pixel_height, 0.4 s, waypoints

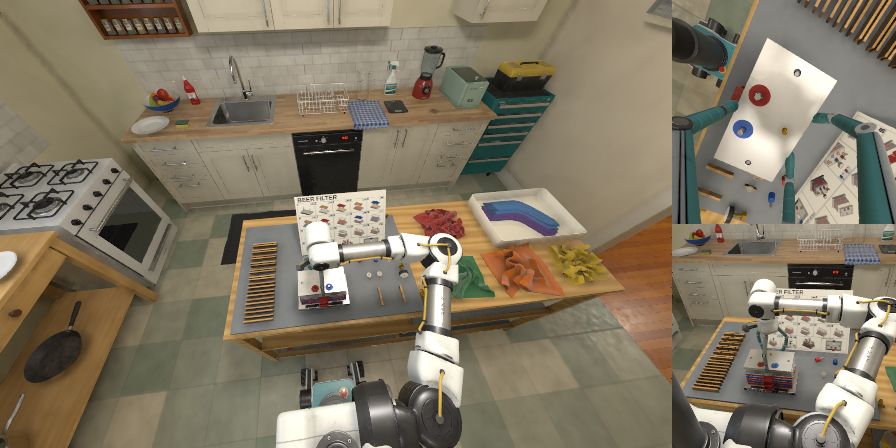R -59 861 391, -1 100 3, -9 -3 100, 103, tips 0 -80 198, 39 29 200, -33 30 199. Base. Camera 1002, 0 80 61, 100 0 0

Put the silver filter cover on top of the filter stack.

R321275128500500500484t500552500i495467496m502462495 B500500500
